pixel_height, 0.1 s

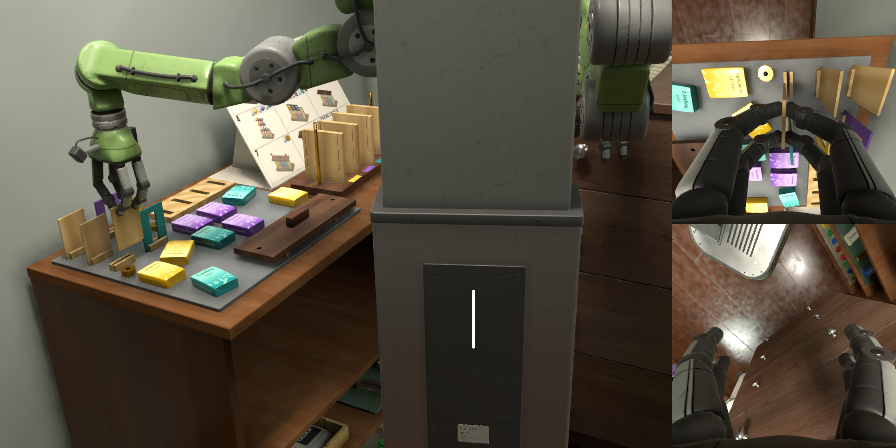R 451 523 1476, 0 100 0, -32 0 95, 126, tips 18 -74 147, 18 74 147, -18 74 147, -18 -74 147. L -422 547 1362, -1 100 0, -81 -1 59, 0, tips 18 7 146, 18 -7 146, -18 -7 146, -18 7 146. Base. Camera 672, -3 41 91, 100 7 0

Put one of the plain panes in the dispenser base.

R589142149500500500500 L150191136500514499500t500481490i500526485m500527484r500473484 B500500500
